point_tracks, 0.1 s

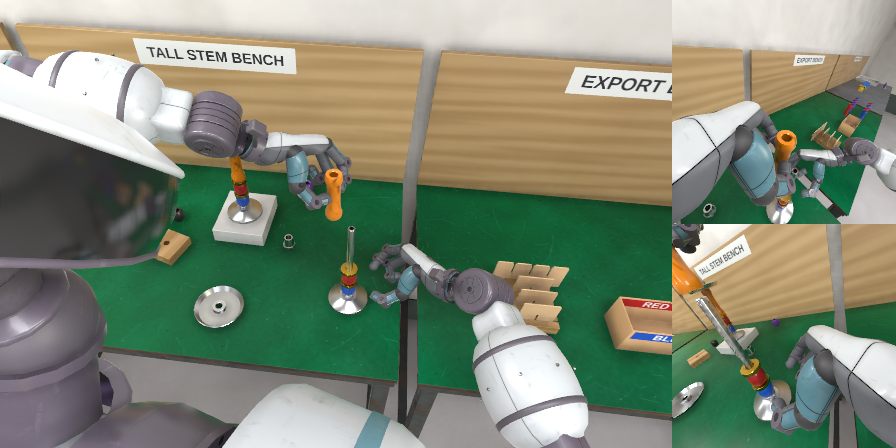R 84 125 974, -77 43 47, 2 -72 69, 37, tips 22 18 143, 22 98 144, 9 54 93. L -1 -49 826, 51 81 29, -60 58 -55, 10, tips 24 -36 133, 26 -77 135, 9 -56 79. Base. Camera 865, 1 -69 -73
0: (420.5, 258.9, 0.917)
1: (373.7, 291.0, 0.954)
2: (372.7, 269.7, 0.993)
3: (0.022, 0.018, 0.143)
4: (0.022, 0.098, 0.144)
5: (0.009, 0.054, 0.093)
10: (300.2, 141.1, 0.791)
11: (329.7, 201.3, 0.817)
12: (339.5, 192.5, 0.834)
13: (0.024, -0.036, 0.133)
14: (0.026, -0.077, 0.135)
15: (0.009, -0.056, 0.079)
base: (0.000, 0.000, 0.000)

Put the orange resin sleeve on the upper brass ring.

0: (420.6, 259.0, 0.917)
1: (373.8, 291.1, 0.954)
2: (372.9, 269.7, 0.994)
5: (0.009, 0.054, 0.092)
10: (311.8, 146.6, 0.782)
11: (342.9, 205.7, 0.811)
12: (349.3, 199.7, 0.822)
13: (0.024, -0.040, 0.132)
14: (0.027, -0.072, 0.133)
15: (0.009, -0.055, 0.080)
